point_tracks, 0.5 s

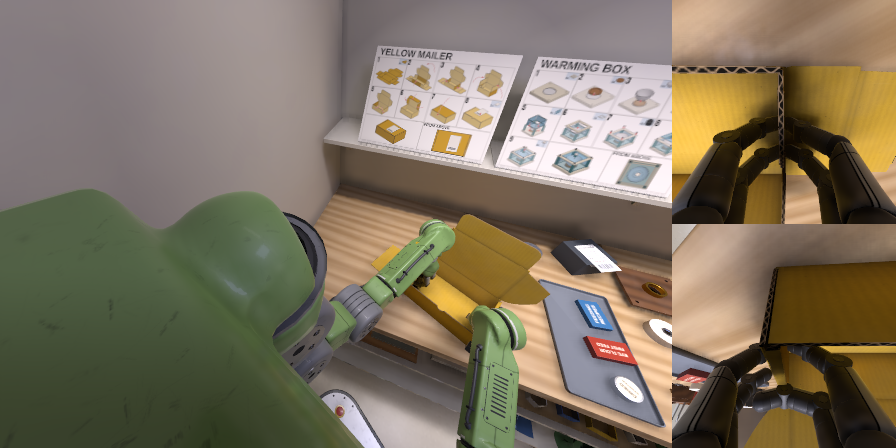R 452 293 673, 47 30 83, -65 -52 55, 5, tips 18 -11 148, 18 10 148, -18 -21 109, -18 -23 147. L 293 194 812, 6 64 76, -66 -55 51, 0, tips 18 4 145, 18 -8 144, -18 -6 145, -18 6 146. Base. Head 54 46. Camera 742, 0 -69 -72
0: (489.4, 323.6, 0.573)
1: (489.6, 323.7, 0.666)
2: (481.2, 317.4, 0.680)
3: (0.018, -0.011, 0.148)
4: (0.018, 0.010, 0.148)
5: (-0.018, -0.021, 0.109)
6: (-0.018, -0.023, 0.147)
10: (423.8, 259.4, 0.721)
11: (413.4, 274.7, 0.818)
12: (418.1, 278.3, 0.807)
13: (0.018, 0.004, 0.145)
14: (0.018, -0.008, 0.144)
15: (-0.018, -0.006, 0.145)
16: (-0.018, 0.006, 0.146)
base: (0.000, 0.000, 0.000)
head: (0.946, 0.808)

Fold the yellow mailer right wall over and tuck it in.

0: (492.4, 327.0, 0.571)
1: (490.2, 326.3, 0.666)
2: (480.3, 319.0, 0.681)
3: (0.018, -0.026, 0.150)
4: (0.018, 0.001, 0.144)
5: (-0.018, -0.009, 0.126)
6: (-0.018, -0.017, 0.145)
10: (424.0, 259.2, 0.723)
11: (413.6, 274.5, 0.820)
12: (418.3, 278.2, 0.810)
13: (0.018, -0.021, 0.129)
14: (0.019, 0.035, 0.104)
15: (-0.017, 0.033, 0.115)
16: (-0.017, -0.030, 0.121)
